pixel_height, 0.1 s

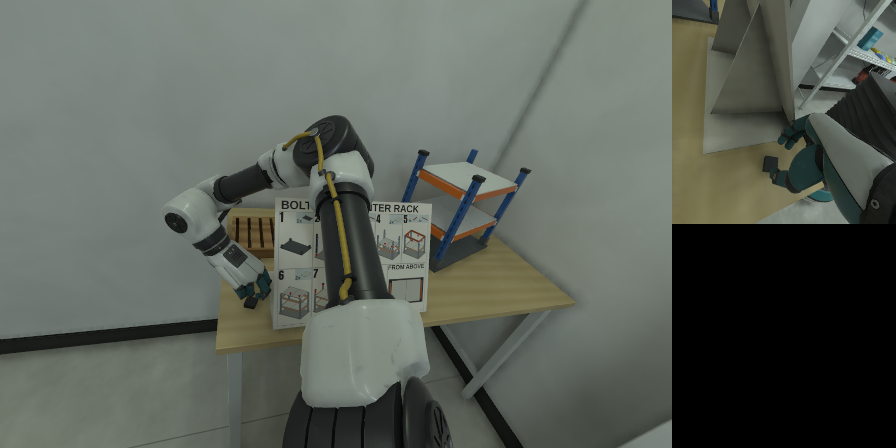R -105 492 455, 8 98 20, 92 0 -38, 37, tips 15 21 124, 23 73 125, 6 73 125, -10 40 66, -21 39 60. Base. Head -76 29. Camera 556, 10 53 84, 98 -19 0

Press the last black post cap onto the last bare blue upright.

R250293041499501500499t500500500i500500500m500500500r500499500l500500500
